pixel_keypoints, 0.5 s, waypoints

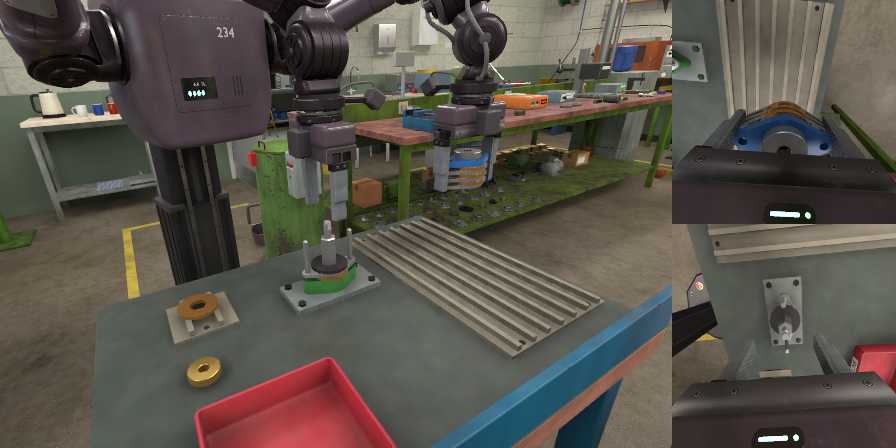R -17 -31 548, 4 92 40, 51 32 -80, 74. L 217 -78 618, 4 92 40, 87 -23 44, 96. Base. Camera 1219, -4 -92 -40

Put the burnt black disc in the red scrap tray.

R486393535478494527506523537 L634316499647419495603435502 B500500500
